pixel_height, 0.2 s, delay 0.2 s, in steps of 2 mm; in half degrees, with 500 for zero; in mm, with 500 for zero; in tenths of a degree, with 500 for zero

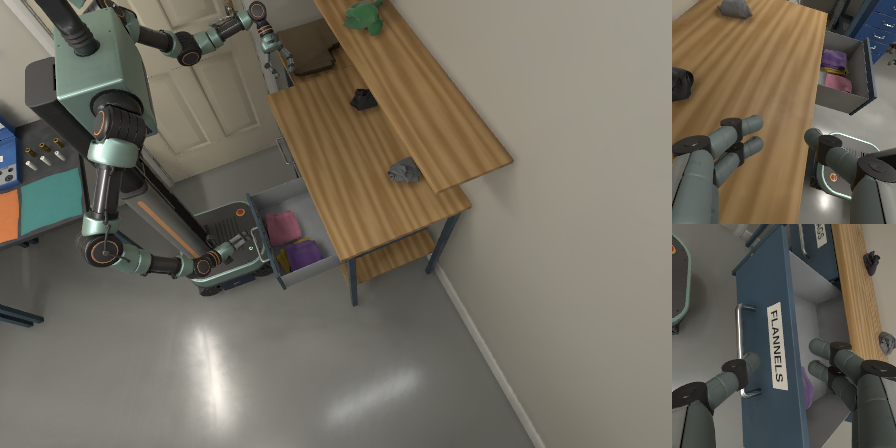R -440 1340 597, 45 59 68, 64 -74 22, 46, tips 0 -32 145, 12 32 147, -12 31 147. L -291 1138 1264, 34 68 -65, -82 -12 -56, 39, tips 0 28 145, 12 -28 146, -12 -27 147. Base. Camera 2148, -6 90 44, 100 6 0

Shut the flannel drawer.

R241240402501503488501t500501500i500500500m500500500 Lt500500500i500499500m500500500
